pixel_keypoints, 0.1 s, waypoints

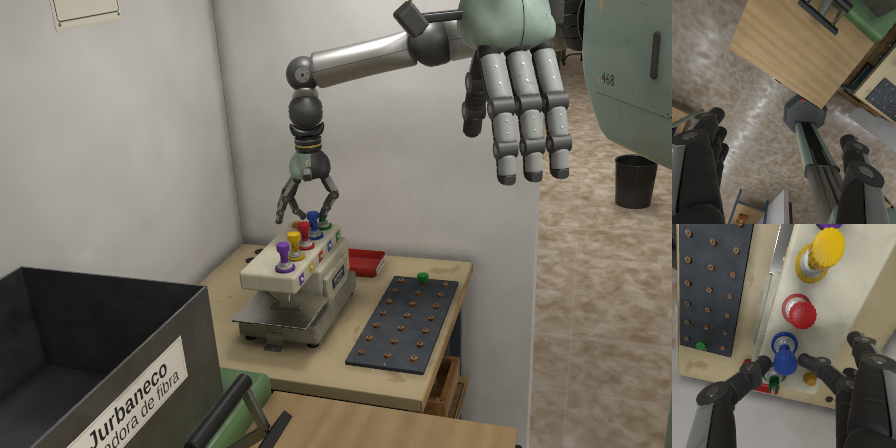R -52 -28 1590, 5 93 37, -100 7 -2, 30, tips 0 -24 144, 23 78 145, 0 24 146, -23 77 145. L 151 -77 642, 7 92 37, -16 -36 92, 126, tips 0 76 145, 23 -74 147, 0 -74 147, -23 -74 147. Base. Camera 803, -7 -92 -37

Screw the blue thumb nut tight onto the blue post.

R473404502486476511466485491t500498500i500521487m500500500r500517491 L665172499636347500695407499 B500500500
